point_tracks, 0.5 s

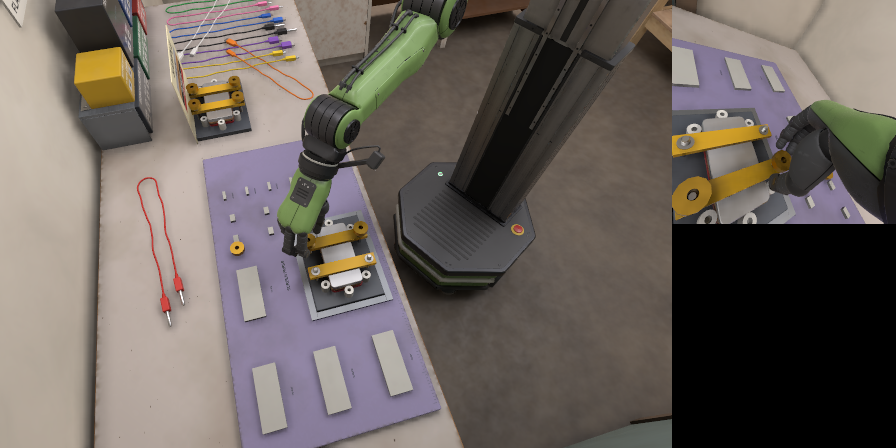R -48 27 740, 0 51 86, -52 73 -43, 34, tips 15 22 124, 24 72 126, 6 72 125, -10 40 64. Base. Camera 728, 1 -51 -86
0: (304.4, 201.0, 0.636)
1: (316.6, 226.7, 0.751)
2: (300.0, 249.0, 0.728)
3: (0.015, 0.022, 0.124)
4: (0.024, 0.072, 0.126)
5: (0.006, 0.072, 0.125)
6: (-0.010, 0.040, 0.064)
base: (0.000, 0.000, 0.000)

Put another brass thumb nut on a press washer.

0: (304.1, 193.6, 0.624)
1: (316.6, 220.8, 0.739)
2: (299.7, 243.3, 0.716)
3: (0.015, 0.023, 0.124)
5: (0.006, 0.071, 0.125)
6: (-0.010, 0.041, 0.065)
base: (0.000, 0.000, -0.001)
